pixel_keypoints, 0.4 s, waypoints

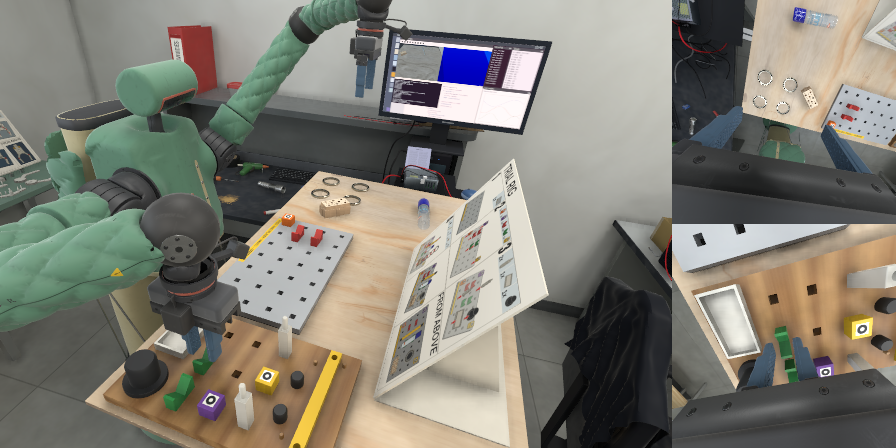R -197 185 539, -6 85 52, 94 22 -25, 26. L 75 -353 938, -7 85 52, -27 49 -83, 110. Base. Camera 1581, 6 -85 -52

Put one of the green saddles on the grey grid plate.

R358608523356689519382704520 L533219500 B500500500
